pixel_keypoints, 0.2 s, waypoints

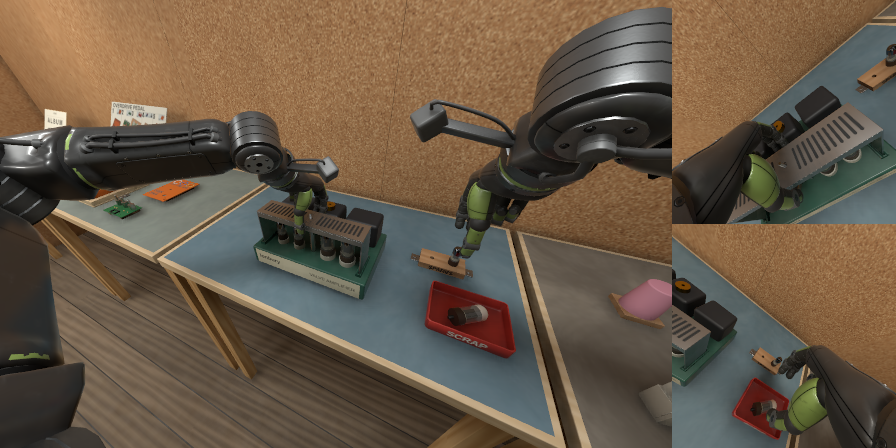R 198 16 339, 0 81 59, 41 -54 73, 53, tips 15 13 124, 24 80 125, 7 81 125, -10 41 66, -21 39 59. L -56 -10 500, -1 79 61, -41 55 -73, 63, tips 15 -8 125, 24 -85 125, 6 -85 125, -10 -40 61, -22 -39 55. Camera 444, 0 -80 -60

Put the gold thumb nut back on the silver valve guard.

R663399499629539494629495504t500500500i500500500m500501500r500500500l500500500 L471414495466505501482477492t500500500i500500500m500500500r500500504l501501503
